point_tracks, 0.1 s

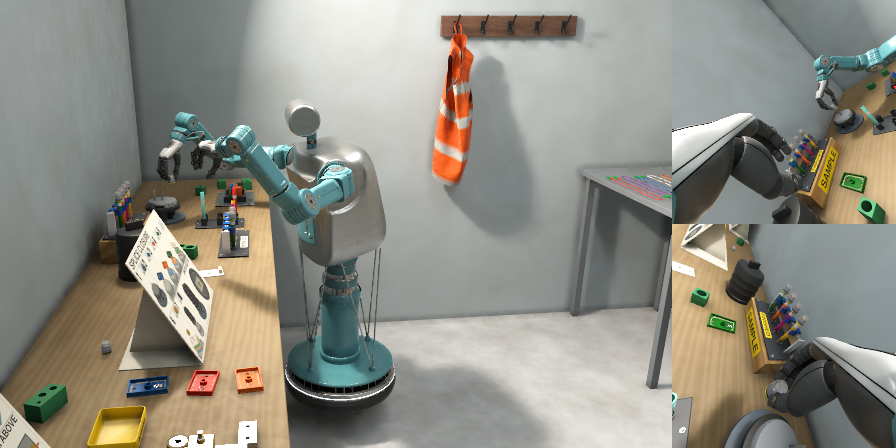R -630 -182 2440, 0 95 30, -62 24 -75, 17, tips 15 31 125, 22 63 126, 4 62 125. L -411 -168 1987, -39 73 56, 68 64 -35, 33, tips 15 -23 125, 21 -71 125, 4 -71 126. Base. Camera 1639, 0 -95 -31
0: (167.7, 144.4, 2.404)
1: (174.2, 174.6, 2.454)
2: (166.4, 176.4, 2.427)
3: (0.015, 0.031, 0.125)
4: (0.022, 0.063, 0.126)
5: (0.004, 0.062, 0.125)
10: (213.9, 138.1, 1.920)
11: (208.2, 174.2, 1.978)
12: (197.9, 163.9, 1.996)
13: (0.015, -0.023, 0.125)
14: (0.021, -0.071, 0.125)
15: (0.004, -0.071, 0.126)
base: (0.000, 0.000, 0.000)

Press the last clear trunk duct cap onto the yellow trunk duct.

0: (167.8, 144.4, 2.404)
1: (172.8, 174.9, 2.448)
2: (168.1, 175.9, 2.432)
3: (0.016, 0.042, 0.122)
4: (0.021, 0.056, 0.124)
5: (0.004, 0.058, 0.124)
10: (214.2, 138.1, 1.919)
11: (208.5, 174.2, 1.977)
12: (198.1, 163.9, 1.996)
15: (0.004, -0.071, 0.125)
base: (-0.002, 0.016, -0.014)
